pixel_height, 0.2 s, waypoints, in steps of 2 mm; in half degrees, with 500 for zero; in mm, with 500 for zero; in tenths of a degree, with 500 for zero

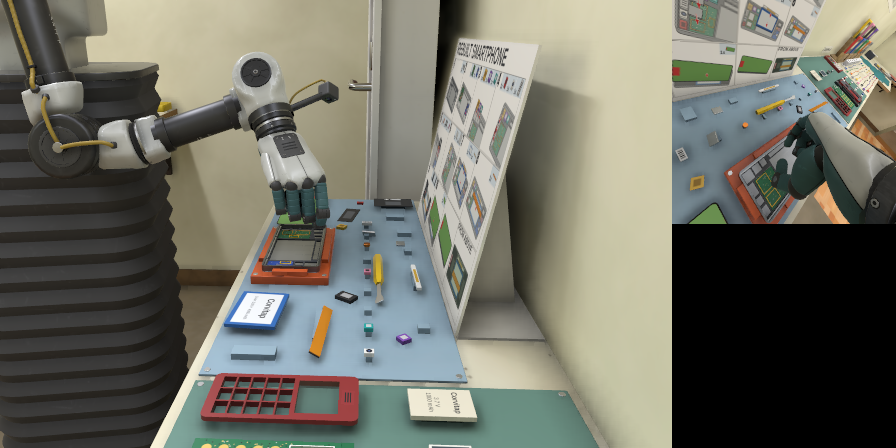R -37 269 744, 9 99 7, 42 3 -91, 10, tips 17 29 106, 18 65 107, 6 43 73, -10 40 65, -21 39 59. Base. Camera 1132, 0 34 94, 100 0 0

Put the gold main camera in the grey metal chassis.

R334210431497441510499t500501501i500499501m500500501r500500501l501500501 B500499500
